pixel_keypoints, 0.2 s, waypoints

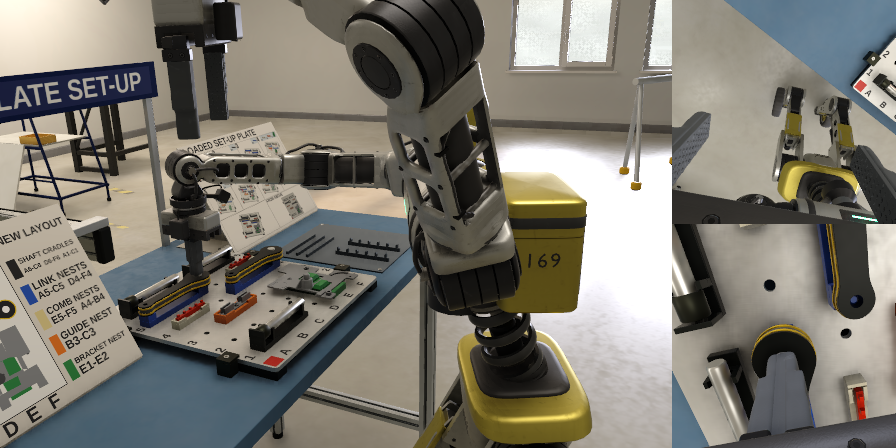R -282 90 1231, 3 95 32, 89 12 -44, 0. L -139 -113 646, 4 95 32, 6 -32 95, 110. Base. Camera 1403, -4 -95 -31

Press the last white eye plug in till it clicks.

R353456492355542492363544492 L355160500 B500500500
